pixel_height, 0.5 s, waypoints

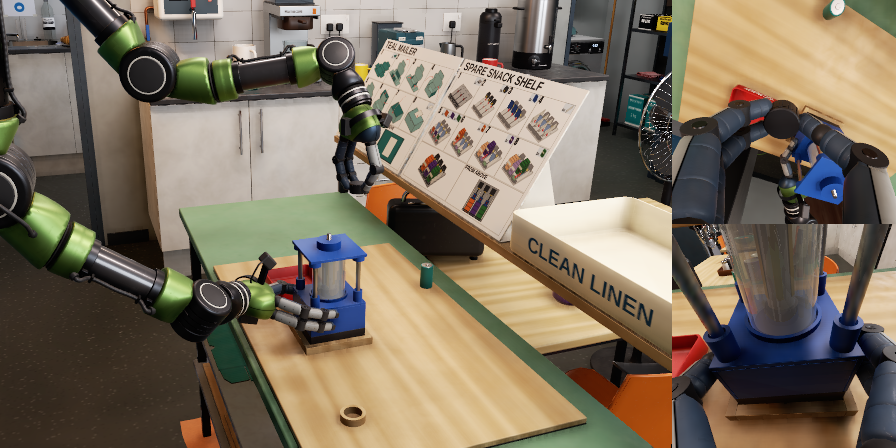R -28 571 1108, 90 28 34, 36 1 -93, 93, tips 0 -54 145, 12 56 147, -12 56 147. L 48 406 1292, 0 100 0, 65 0 -76, 22, tips 0 20 144, 12 -19 146, -12 -19 146. Base. Camera 644, 0 35 94, 100 -1 0

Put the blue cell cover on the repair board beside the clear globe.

R318207255501500498486t500546491i500461496m500461496 L357183238500500500485t500491497i500508497m500509497 B500500500
